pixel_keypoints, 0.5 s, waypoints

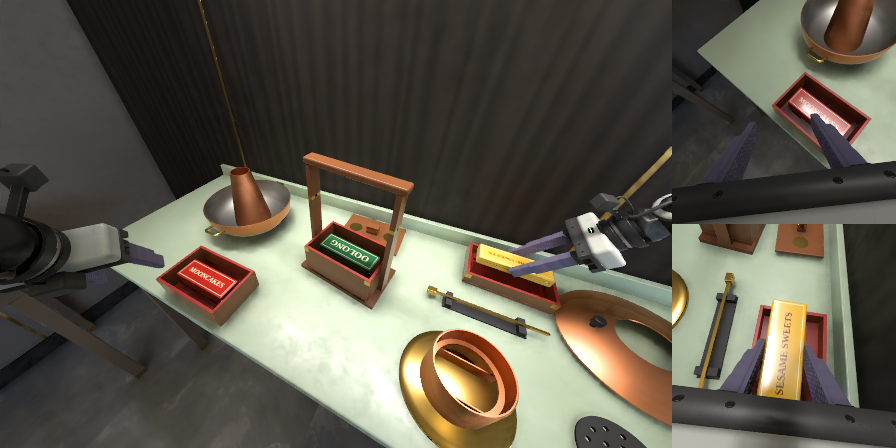R 454 97 566, -52 44 73, 48 -56 67, 55. L -380 82 411, -22 28 93, 92 -25 30, 80. Base. Head -6 40. Camera 524, 0 -76 -64

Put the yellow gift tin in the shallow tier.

R741528513680568519680542505 L237552499 B500500500
